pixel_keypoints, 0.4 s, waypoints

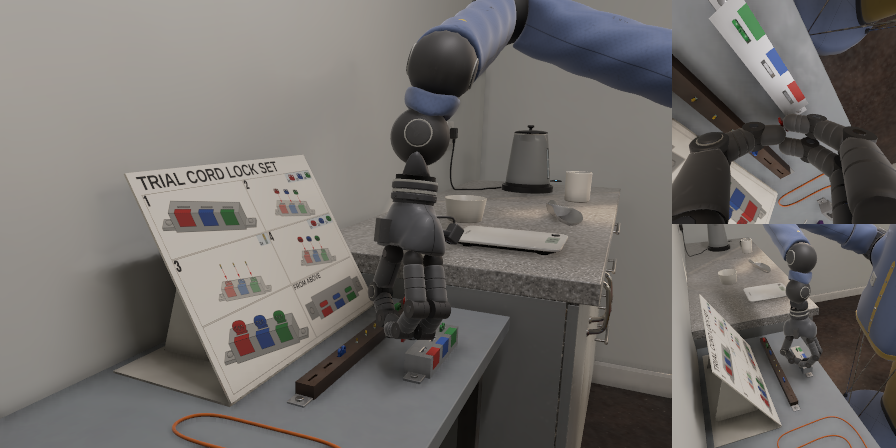R 83 148 754, -10 99 3, 42 7 -90, 0, tips 0 -10 158, 15 8 160, -15 5 159. Camera 334, 1 -98 -18

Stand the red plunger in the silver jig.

R590541512578672512585677512t500504498i500495498m500499500
